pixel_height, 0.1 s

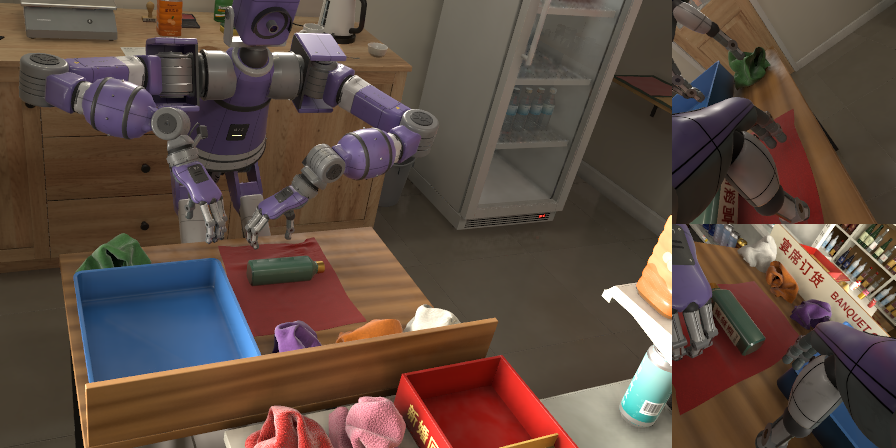R -157 814 1264, 1 100 0, 74 -1 -68, 85, tips 15 -3 124, 21 96 125, 4 97 125, -13 98 122. L -15 893 1371, -1 100 -1, 90 1 43, 75, tips 15 -2 124, 21 -91 125, 4 -92 125, -13 -92 122. Base. Camera 927, 8 52 85, 99 -16 0

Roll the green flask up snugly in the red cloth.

R203223113500500500499t500501500i501501500m500500500r500500499 L269238028501502501501t500500500i500500500m500500500r500500500 B500500500
